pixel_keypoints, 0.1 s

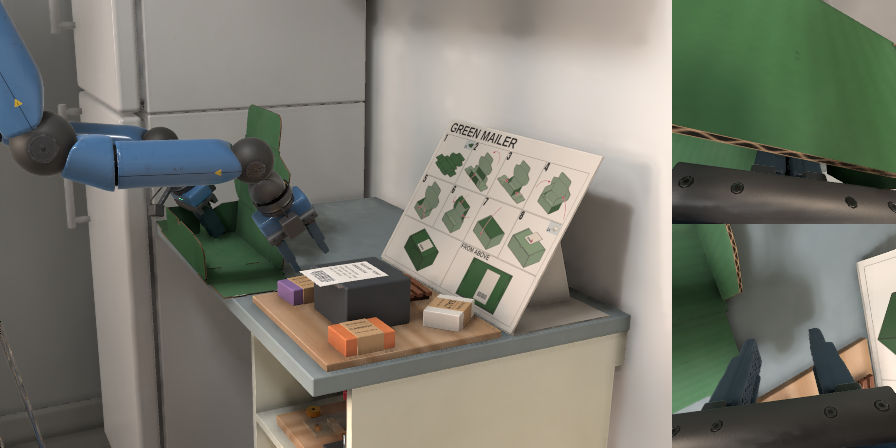R -50 54 1524, 39 70 59, 82 -55 11, 50. L -253 11 1791, 40 73 56, -62 -23 75, 7. Base. Camera 1350, 0 -96 -27

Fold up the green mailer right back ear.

R444484505458571505490538504 L351450503378512501383516504 B500500500
